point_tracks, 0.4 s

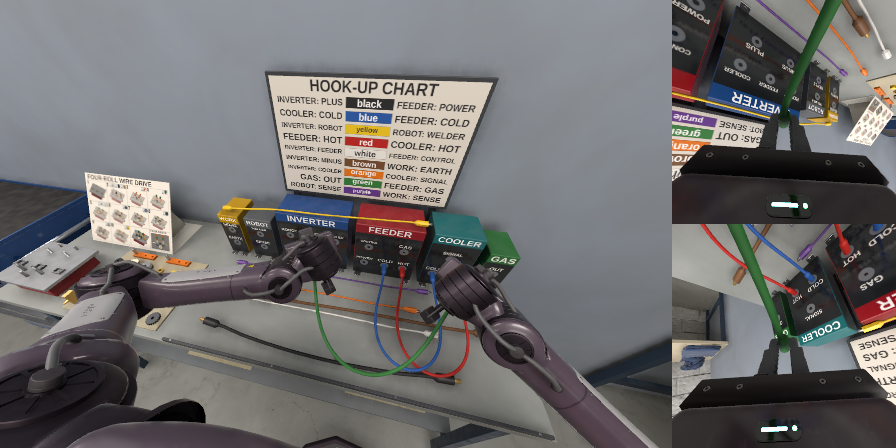R 311 134 515, 55 15 82, -59 -64 50, 15. L -83 49 612, -25 -6 97, -93 30 -22, 16. Base. Camera 1608, 0 -75 -66
0: (467.0, 285.6, 0.416)
1: (477.2, 287.2, 0.506)
2: (463.6, 275.4, 0.524)
10: (311.3, 248.7, 0.496)
11: (298.5, 243.2, 0.608)
12: (311.0, 239.0, 0.616)
base: (0.000, 0.000, 0.000)

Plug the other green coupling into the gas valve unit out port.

0: (467.3, 285.7, 0.415)
1: (474.3, 284.7, 0.509)
2: (466.6, 278.0, 0.519)
10: (311.4, 248.7, 0.495)
11: (301.4, 242.3, 0.609)
12: (308.4, 240.0, 0.614)
base: (-0.001, -0.058, -0.043)
